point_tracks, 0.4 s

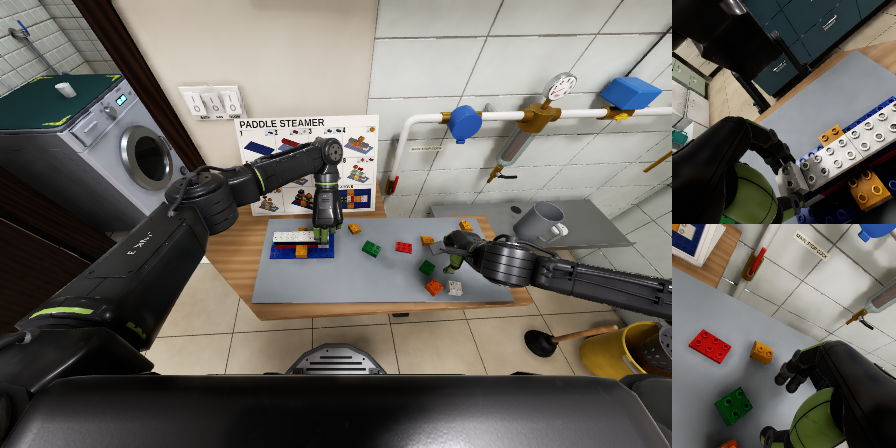R 292 93 589, -1 58 81, 26 -79 56, 44, tips 15 17 124, 24 76 126, 6 77 125, -10 40 66, -22 38 60. L -39 25 642, -1 58 81, -1 -81 58, 25, tips 16 -27 124, 24 -68 125, 7 -67 125, -10 -43 56, -22 -42 51. Base. Head 0 54. Camera 609, 0 -59 -81
0: (468.6, 233.8, 0.491)
1: (446.5, 269.6, 0.571)
2: (446.0, 248.1, 0.607)
3: (0.015, 0.017, 0.124)
4: (0.024, 0.076, 0.126)
5: (0.006, 0.077, 0.125)
6: (-0.010, 0.040, 0.066)
7: (-0.022, 0.038, 0.060)
10: (319.3, 204.2, 0.545)
11: (321.6, 225.1, 0.656)
12: (321.1, 238.3, 0.629)
13: (0.016, -0.027, 0.124)
14: (0.024, -0.068, 0.125)
15: (0.007, -0.067, 0.125)
16: (-0.010, -0.043, 0.056)
17: (-0.022, -0.042, 0.051)
base: (0.000, 0.000, 0.000)
head: (-0.001, 0.941)

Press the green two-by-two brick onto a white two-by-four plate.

0: (456.8, 234.9, 0.497)
1: (433.4, 267.0, 0.582)
2: (440.2, 251.5, 0.608)
3: (0.015, 0.026, 0.123)
4: (0.024, 0.071, 0.124)
5: (0.006, 0.072, 0.124)
6: (-0.010, 0.040, 0.065)
7: (-0.022, 0.039, 0.059)
10: (319.3, 204.5, 0.546)
11: (321.5, 227.3, 0.652)
12: (321.2, 236.3, 0.634)
13: (0.020, -0.060, 0.110)
14: (0.022, -0.050, 0.120)
15: (0.005, -0.050, 0.118)
16: (-0.010, -0.043, 0.055)
